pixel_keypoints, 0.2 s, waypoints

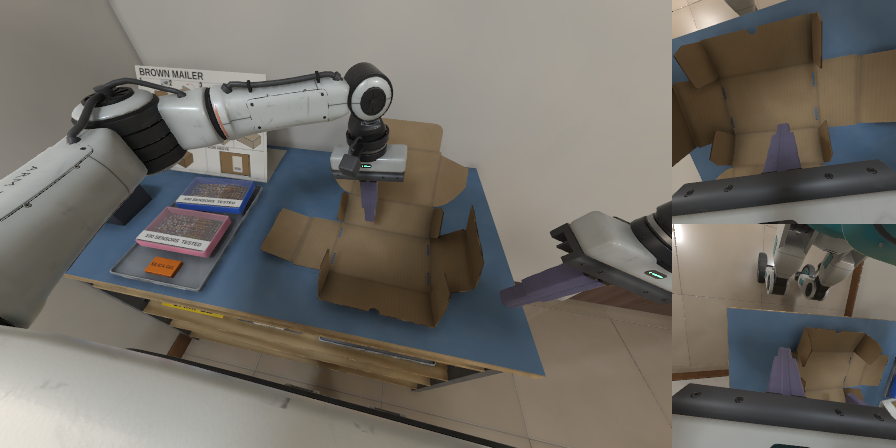R 279 116 354, -28 56 78, -92 -38 -7, 0. L 78 -22 513, 14 63 76, -96 -10 26, 0. Base. Head 12 50. Camera 476, 0 -64 -77

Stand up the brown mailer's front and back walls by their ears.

R738554480661607487649602488 L530391469527460478535461478 B500500500
